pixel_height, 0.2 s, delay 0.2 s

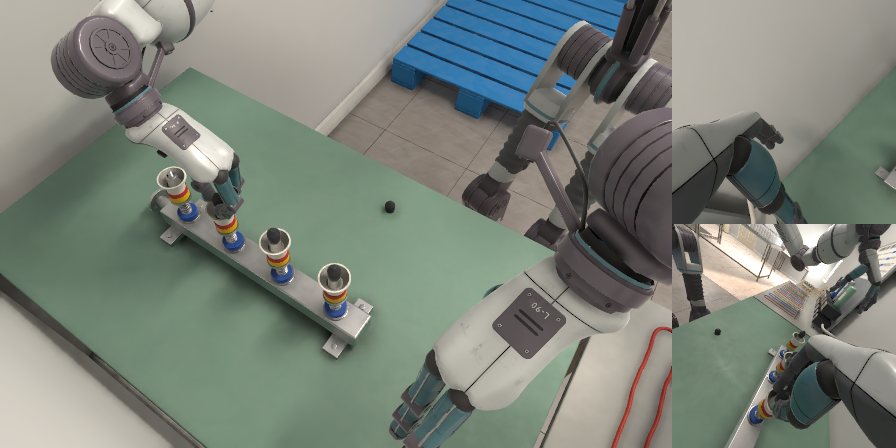R -190 605 452, 0 100 -1, 84 0 -55, 12, tips 21 37 154, 34 69 156, 9 70 155. L 112 471 133, 0 100 0, 77 0 64, 119, tips 21 13 152, 30 -130 154, 6 -130 154. Base. Camera 794, -1 83 55, 100 2 0

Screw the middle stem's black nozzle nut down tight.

R216197190500569500488t502518495i498493496m499493496 L461381323500500500500 B500500500
